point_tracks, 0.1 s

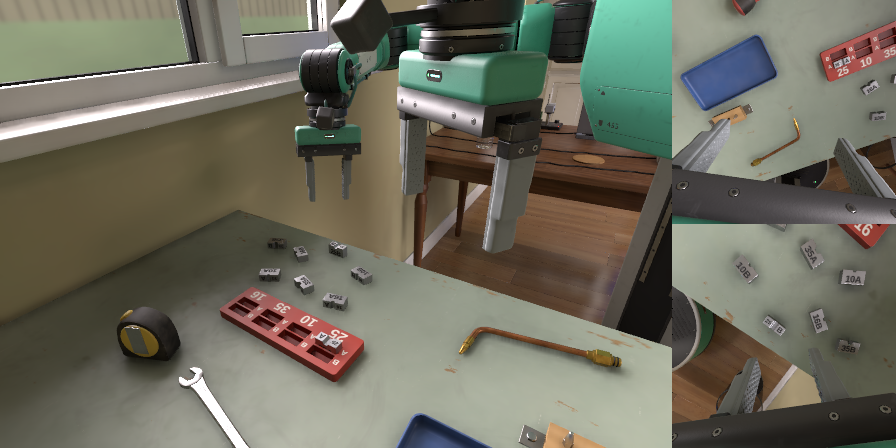R -13 -57 702, 1 94 35, -99 7 -15, 52. L 98 -17 328, 5 88 46, -36 -42 84, 110. Camera 1192, -5 -89 -46
0: (326.5, 125.7, 0.660)
1: (346.8, 191.0, 0.708)
2: (308.7, 193.3, 0.697)
10: (463.2, 51.5, 0.273)
11: (409.4, 179.1, 0.383)
12: (503.1, 236.6, 0.274)

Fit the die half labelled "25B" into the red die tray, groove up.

0: (327.3, 132.9, 0.660)
1: (347.2, 198.8, 0.703)
2: (308.6, 199.0, 0.702)
10: (463.2, 51.7, 0.273)
11: (409.3, 179.2, 0.383)
12: (503.1, 236.9, 0.274)
